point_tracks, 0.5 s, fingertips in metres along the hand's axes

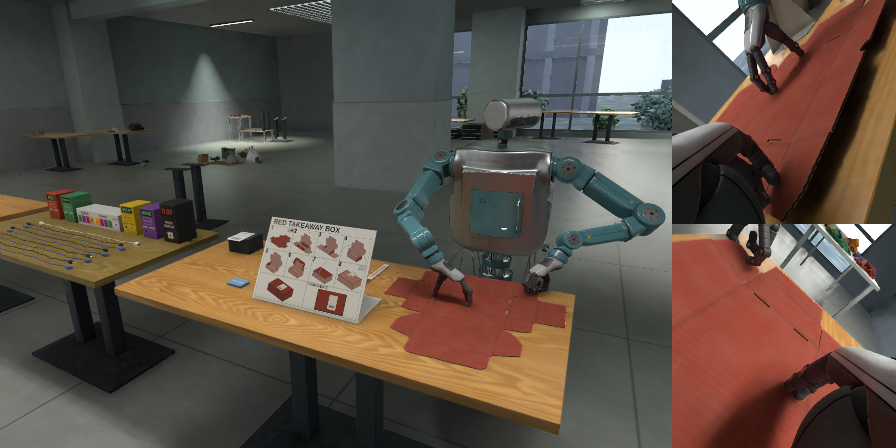R 392 252 1489, 3 96 29, 84 14 -53, 96, tips 16 -12 123, 21 106 124, 5 106 125. L 692 245 1529, -11 97 22, 88 -1 48, 26, tips 16 -19 106, 16 -75 108, 6 -43 74. Base. Camera 1451, -3 -96 -29
0: (452.2, 264.2, 1.454)
1: (434.1, 293.2, 1.520)
2: (467.4, 301.0, 1.458)
3 thumb: (0.016, -0.012, 0.123)
4 index: (0.021, 0.106, 0.124)
5 middle: (0.005, 0.106, 0.125)
10: (540.3, 260.4, 1.503)
11: (537.5, 292.6, 1.540)
12: (528.8, 293.7, 1.518)
13 thumb: (0.016, -0.019, 0.106)
14 index: (0.016, -0.075, 0.108)
15 middle: (0.006, -0.043, 0.074)
base: (0.000, 0.000, 0.000)

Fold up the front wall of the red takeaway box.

0: (452.0, 267.3, 1.458)
1: (433.7, 296.0, 1.524)
2: (466.9, 304.1, 1.462)
3 thumb: (0.015, -0.012, 0.123)
5 middle: (0.003, 0.107, 0.126)
10: (540.3, 260.7, 1.503)
11: (537.4, 292.9, 1.540)
12: (528.8, 294.0, 1.518)
15 middle: (0.006, -0.044, 0.074)
